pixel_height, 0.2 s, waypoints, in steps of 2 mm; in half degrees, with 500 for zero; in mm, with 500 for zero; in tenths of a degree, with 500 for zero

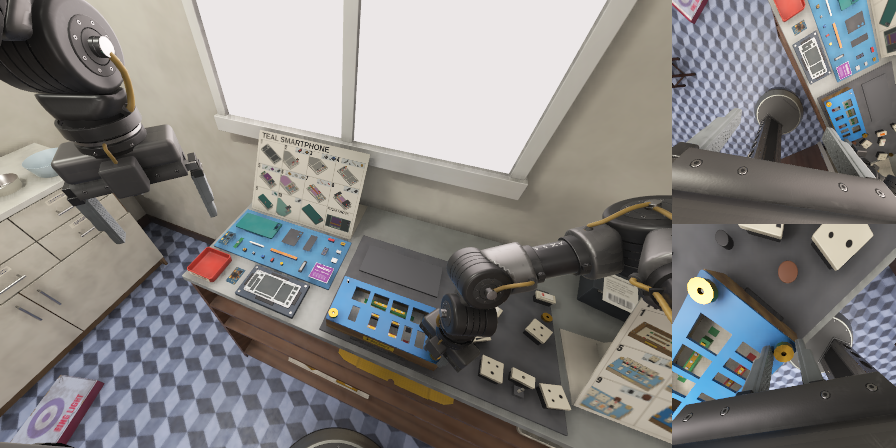R 232 664 212, 0 100 0, 52 0 -86, 31. L -239 269 265, 0 100 0, 91 0 43, 110. Base. Camera 1536, 0 72 69, 100 0 0

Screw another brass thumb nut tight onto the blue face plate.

R434353436500437500500 L165218633 B500500500
